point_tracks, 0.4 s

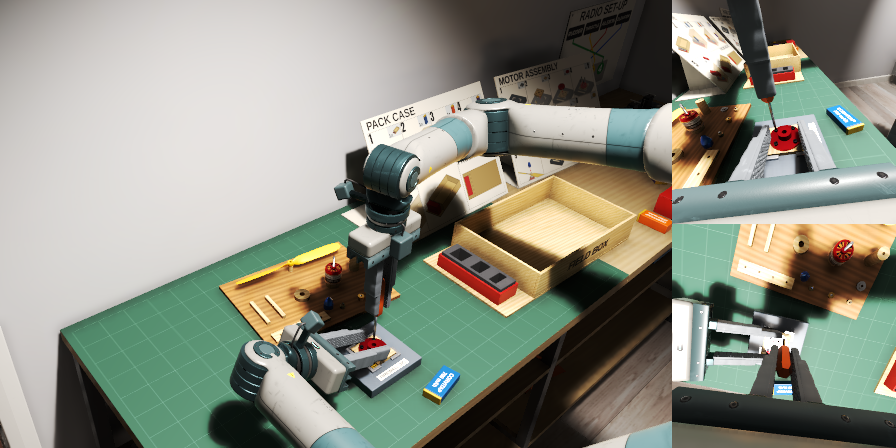R 73 136 1086, -4 83 55, 70 -37 61, 20. L 63 212 1106, 68 -1 73, 66 44 -61, 45. Base. Camera 835, 5 -83 -56
0: (382.8, 245.5, 1.020)
1: (369.4, 307.0, 1.074)
2: (384.4, 296.8, 1.098)
10: (323.2, 354.2, 1.019)
11: (383.5, 353.5, 1.087)
12: (358.1, 333.0, 1.126)
base: (0.000, 0.000, 0.000)

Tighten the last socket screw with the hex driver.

0: (382.1, 246.0, 1.022)
1: (371.5, 304.1, 1.084)
2: (381.2, 300.7, 1.092)
10: (323.3, 354.5, 1.019)
11: (383.4, 354.1, 1.088)
12: (358.0, 333.7, 1.127)
